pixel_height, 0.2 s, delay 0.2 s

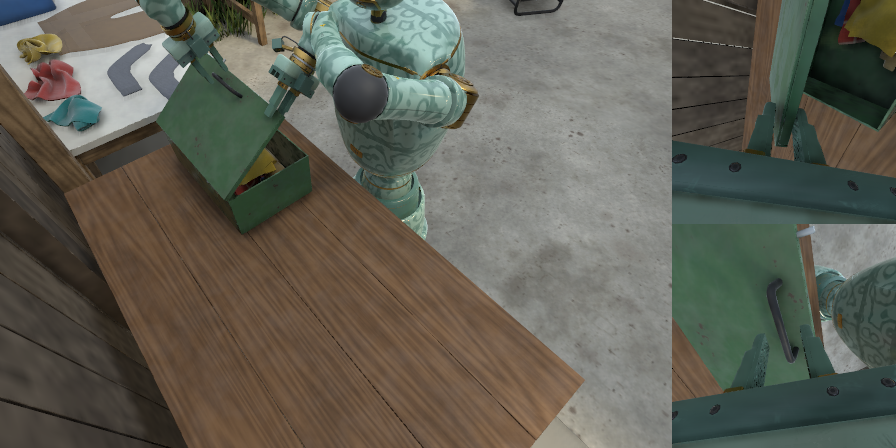R -304 512 839, 27 94 21, 73 -34 59, 35. L -157 559 735, -56 69 -46, 54 73 43, 20. Base. Camera 863, -2 81 59, 100 2 0

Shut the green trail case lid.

R220079326501500500500 L273113305500500500499 B500500500
